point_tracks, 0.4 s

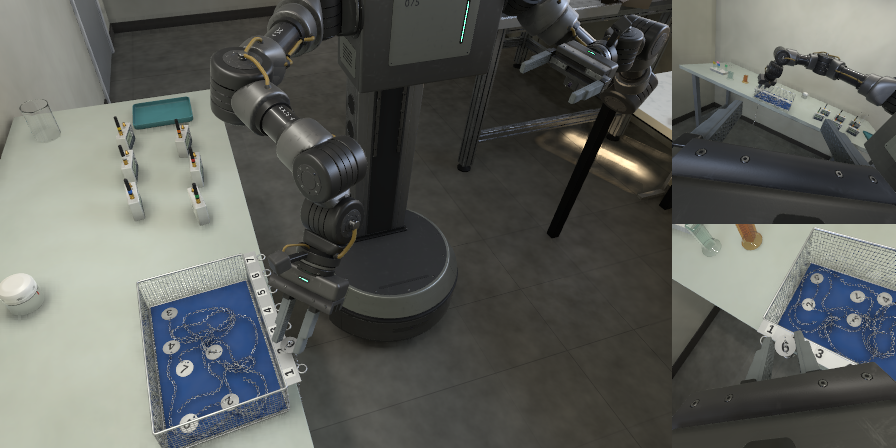R -73 181 741, -32 93 16, -86 -36 36, 29. L 413 -275 912, -84 42 -35, -55 -64 53, 110. Camera 1534, 0 -72 -69
0: (312.8, 268.2, 0.723)
1: (301.7, 345.7, 0.733)
2: (275.8, 331.7, 0.750)
10: (590.1, 61.0, 0.954)
11: (523.8, 64.3, 0.947)
12: (577.1, 97.0, 0.878)

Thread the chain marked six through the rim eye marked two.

0: (310.9, 274.5, 0.728)
1: (300.8, 350.1, 0.743)
2: (277.1, 337.4, 0.759)
10: (590.0, 60.9, 0.954)
11: (523.8, 64.2, 0.947)
12: (577.1, 96.8, 0.878)
